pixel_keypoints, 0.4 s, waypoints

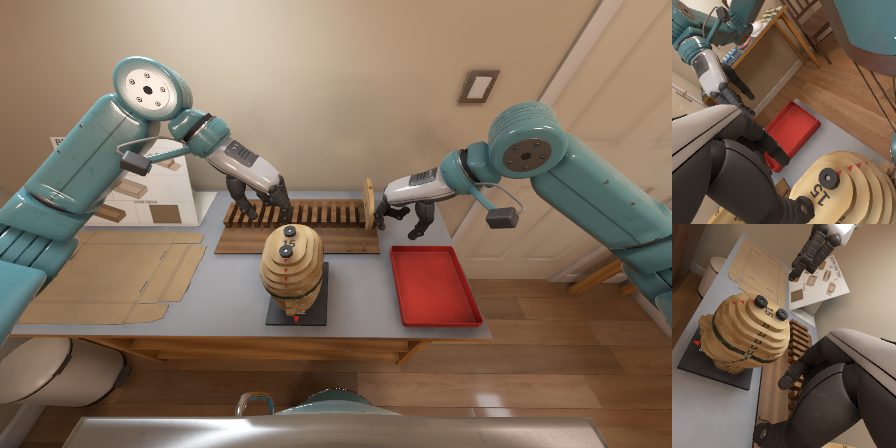R 117 10 427, 0 66 75, -92 -30 26, 27, tips 15 18 124, 15 76 126, 6 44 74. L -125 -15 410, 0 66 75, -99 -12 11, 26, tips 15 -18 124, 15 -75 125, 6 -44 74. Base. Head 0 49. Camera 620, 0 -66 -75

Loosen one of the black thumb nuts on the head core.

R576431498573513498546502498t500500500i500500500m500500499 L430416515434489527455506495t500500500i500500500m500500500 B500500500
